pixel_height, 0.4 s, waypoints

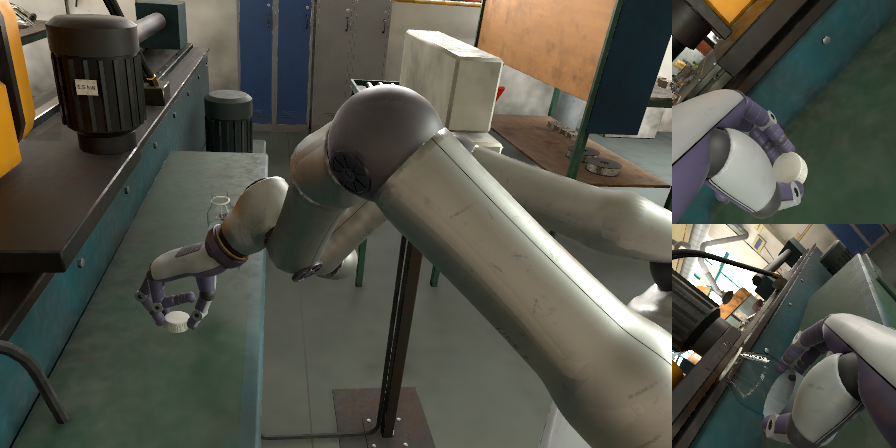R -196 499 948, -100 7 -7, -7 0 100, 49, tips 14 19 136, 25 84 138, 6 85 138, -15 86 134. L -211 501 650, -13 99 -4, 98 13 -12, 29, tips 16 -29 137, 25 -75 138, 5 -74 138, -11 -28 71. Camera 629, 3 45 89, 100 -7 0

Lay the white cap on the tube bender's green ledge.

R227210124500526500485t508554478i497467490m500482495r501489498 L179342075505514493486t502478494i499513496m500512495r500500500
